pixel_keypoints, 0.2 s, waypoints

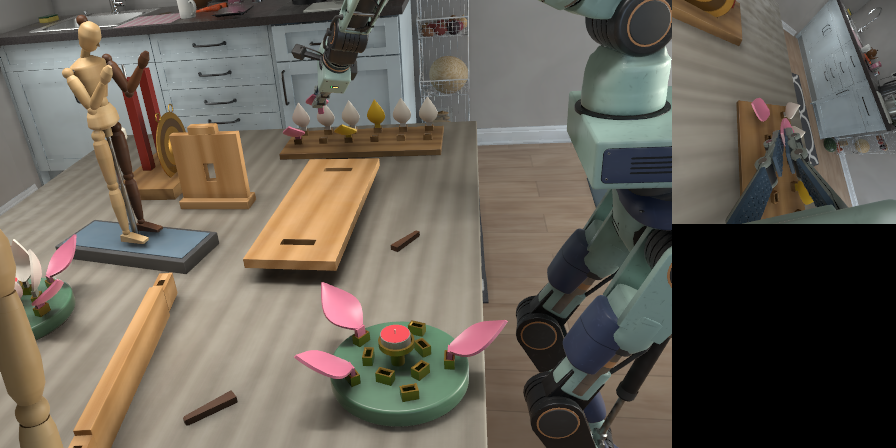R -42 -298 1503, -24 27 93, -4 -96 27, 5. Base. Camera 564, -10 -88 -46

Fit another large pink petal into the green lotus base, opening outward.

R494261489481305489481295488 B500500500
